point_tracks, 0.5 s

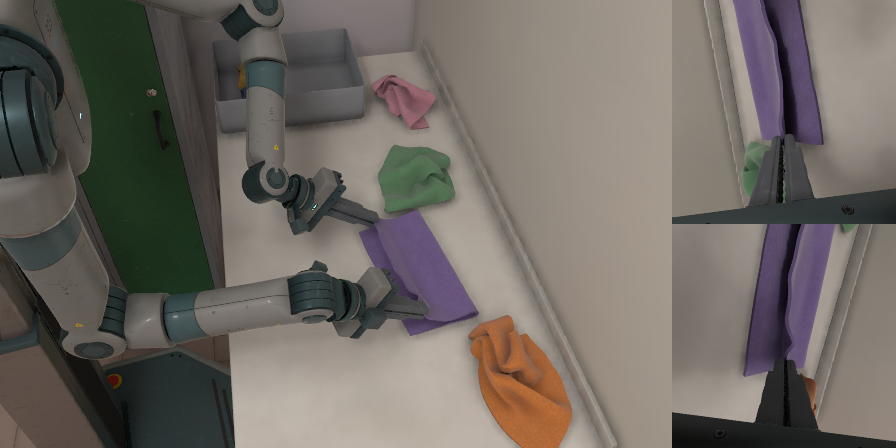R 153 159 1189, 74 17 65, 54 -72 -43, 3. L 73 -11 1349, 79 26 56, -57 66 50, 4. Base. Camera 1029, -1 -68 -73
0: (371.9, 303.3, 1.111)
1: (414.4, 313.2, 1.194)
2: (421.6, 305.0, 1.184)
10: (323.8, 202.0, 1.282)
11: (366.3, 221.7, 1.355)
12: (373.1, 214.1, 1.343)
base: (0.000, 0.000, 0.000)

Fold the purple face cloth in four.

0: (363.5, 312.9, 1.123)
1: (407.2, 320.9, 1.204)
2: (413.4, 313.8, 1.195)
10: (316.9, 211.1, 1.293)
11: (359.7, 230.1, 1.366)
12: (366.9, 221.8, 1.353)
